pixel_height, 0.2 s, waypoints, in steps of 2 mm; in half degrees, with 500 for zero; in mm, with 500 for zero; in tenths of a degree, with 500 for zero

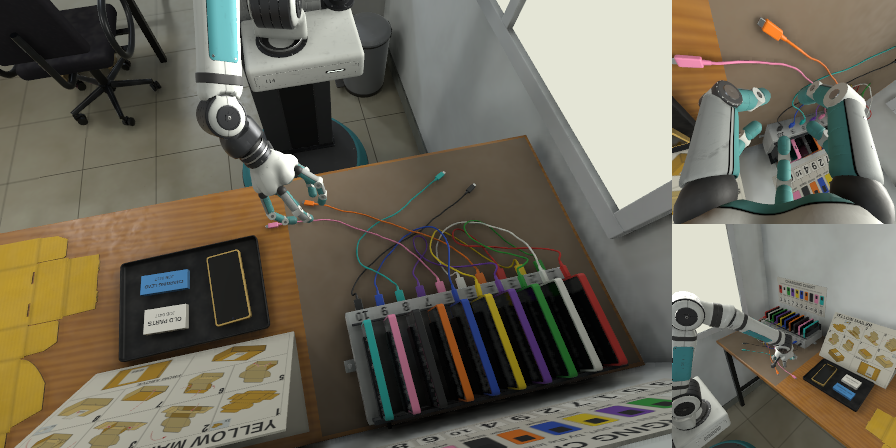R -82 674 328, 50 81 -30, 68 -58 -45, 62, tips 0 -39 147, 37 -12 147, 23 32 147, -23 31 147, -37 -12 147. Base. Camera 1599, -2 92 39, 100 2 0

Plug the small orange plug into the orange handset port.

R305203458491467518499t500500500i501499499m500501499r500501500l499500499 B500500500
